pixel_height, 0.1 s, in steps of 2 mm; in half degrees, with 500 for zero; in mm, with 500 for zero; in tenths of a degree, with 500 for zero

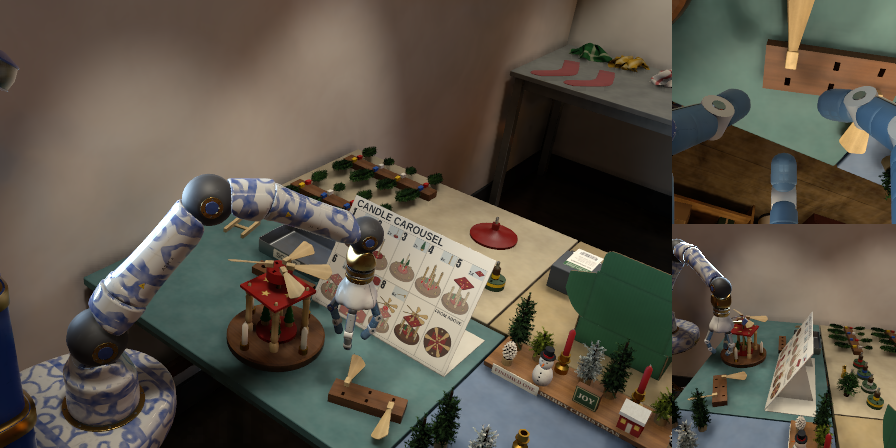R 120 1033 1275, -2 100 -4, 75 -1 -66, 47, tips 0 -32 147, 27 16 147, -27 16 146. Base. Camera 1937, 4 51 86, 100 -9 0

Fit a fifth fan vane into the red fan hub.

R350352429499511499501i499500500m500500500 B500500500
